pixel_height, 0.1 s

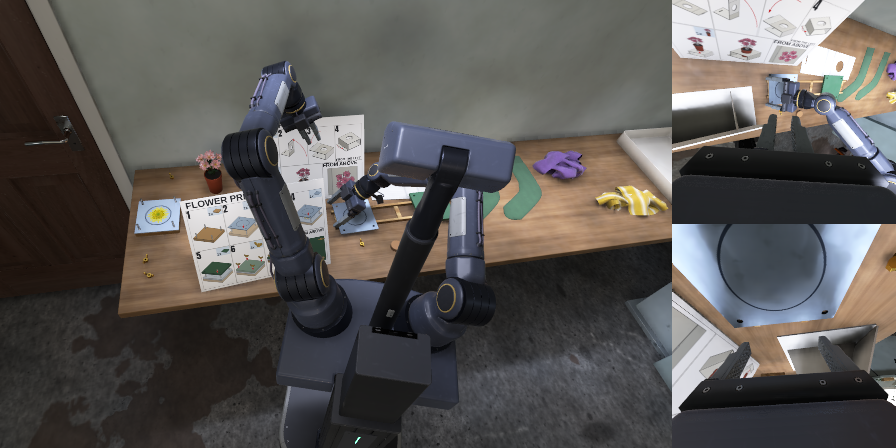R 94 1120 903, -63 77 -14, 21 0 -98, 98. L 4 801 923, 41 91 9, 89 -42 18, 20. Base. Camera 1172, 7 79 60, 100 -9 0

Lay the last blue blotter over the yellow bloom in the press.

R333214039 L312137371 B500500500
